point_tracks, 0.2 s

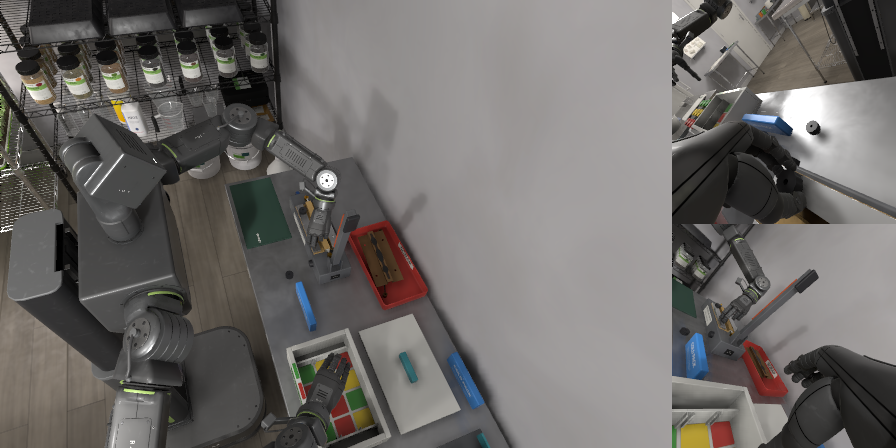R -23 343 912, 11 20 97, 37 -92 15, 81, tips 13 -11 103, 18 89 104, 3 89 105, -11 90 102, -24 88 86. L -67 46 1261, -7 59 80, 23 -78 59, 21, tips 14 -23 105, 20 -55 105, 5 -56 105, -9 -36 47, -18 -35 42. Base. Camera 1978, 7 -59 -80
0: (316.5, 387.7, 0.795)
1: (316.3, 399.7, 0.905)
2: (333.2, 355.6, 0.919)
3: (0.013, -0.011, 0.103)
4: (0.018, 0.089, 0.104)
5: (0.003, 0.089, 0.105)
6: (-0.011, 0.090, 0.102)
7: (-0.024, 0.088, 0.086)
10: (314.3, 214.3, 1.164)
11: (314.8, 232.8, 1.273)
12: (311.4, 243.3, 1.249)
13: (0.014, -0.023, 0.105)
14: (0.020, -0.055, 0.105)
15: (0.005, -0.056, 0.105)
16: (-0.009, -0.036, 0.047)
17: (-0.018, -0.035, 0.042)
base: (0.000, 0.000, 0.000)

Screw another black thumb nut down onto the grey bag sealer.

0: (316.6, 387.6, 0.795)
1: (316.3, 399.6, 0.905)
2: (333.2, 355.5, 0.920)
3: (0.013, -0.010, 0.104)
7: (-0.023, 0.088, 0.086)
10: (314.2, 214.6, 1.164)
11: (311.3, 232.0, 1.274)
12: (314.9, 244.2, 1.249)
13: (0.013, -0.019, 0.105)
14: (0.020, -0.059, 0.105)
15: (0.005, -0.060, 0.105)
16: (-0.009, -0.036, 0.046)
17: (-0.018, -0.035, 0.043)
